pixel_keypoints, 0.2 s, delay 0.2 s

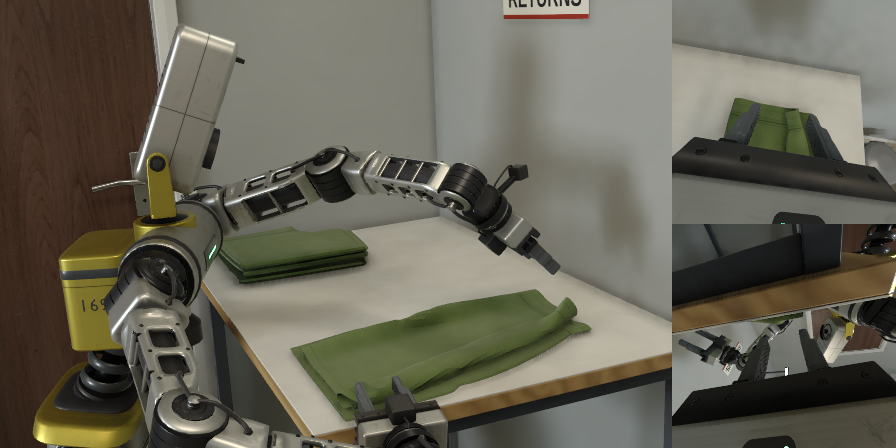R 60 229 1207, -24 -39 89, -97 12 -21, 42. L 344 58 1477, 69 56 46, 34 31 -89, 64. Base. Camera 1389, -7 -97 -25

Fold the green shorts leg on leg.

R580820470576734473526746471 L658490500715563500688537500
